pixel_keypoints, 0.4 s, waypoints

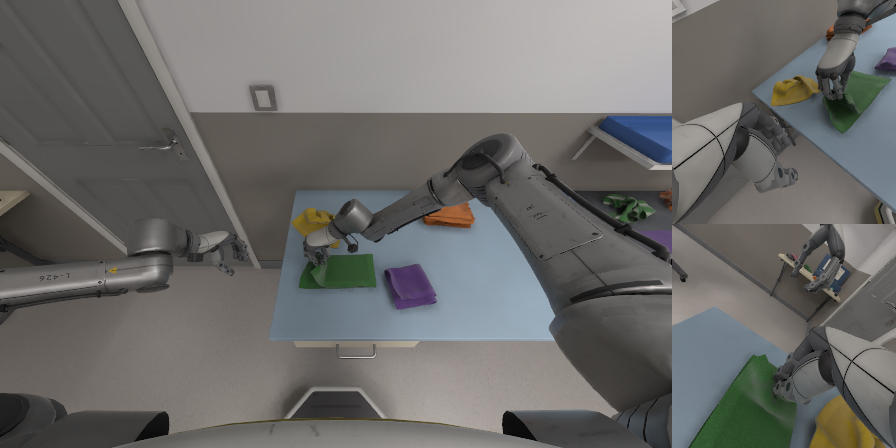R -65 128 767, -4 70 71, -100 -3 -4, 0, tips 17 39 135, 23 52 135, 7 56 136, -11 52 132. L -291 118 657, 17 76 63, -33 64 -69, 36, tips 14 -25 134, 25 -77 136, 6 -77 135, -11 -77 132. Base. Head 0 48. Camera 1498, 0 -67 -75

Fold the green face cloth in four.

R494514482492550483486549482t503524491i498491495m499491495r500500500 L380514500395567505405550495t500500500i500500500m500500500 B500500500
